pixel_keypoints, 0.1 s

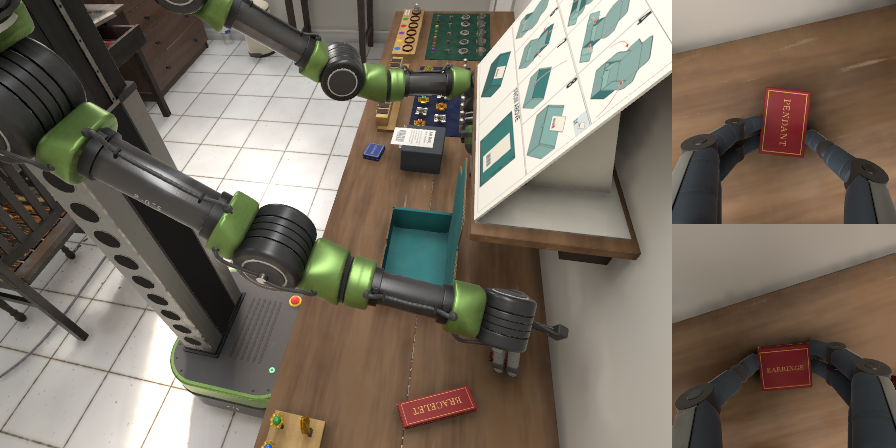R 331 240 762, 28 69 67, -42 71 -56, 50, tips 0 -33 145, 12 34 146, -12 34 146. L 397 -135 1075, 36 73 59, -53 68 -51, 44, tips 0 30 145, 12 -31 147, -12 -32 146. Base. Camera 1581, -9 -65 -76

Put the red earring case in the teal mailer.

R674633490675664486671704496t500512497i500488498m500489498 L640361491644427494650410488t500488497i500512498m500511498 B500500500
